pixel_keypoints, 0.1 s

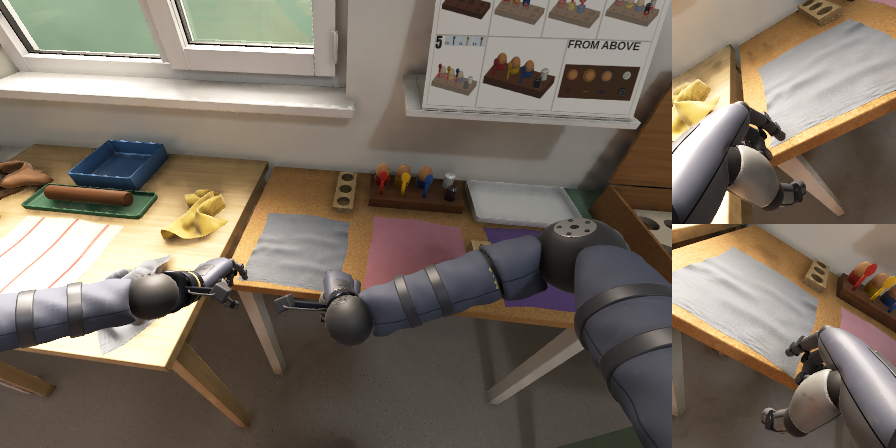R -22 174 660, -20 59 79, 10 -79 61, 44, tips 15 12 125, 15 99 126, 6 43 74, -10 40 66, -22 39 59. L -224 153 679, 22 62 75, -10 78 -61, 33, tips 16 -16 124, 15 -86 126, 6 -44 73, -10 -40 65, -21 -39 58. Base. Head 6 46. Camera 618, 0 -70 -72

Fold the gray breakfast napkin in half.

R501565500488621502492586496t501502500i499494500m500500500r499500500l501500500 L377543502401600504407573498t500499500i500500499m500500502r500500502l500500502 B500500500
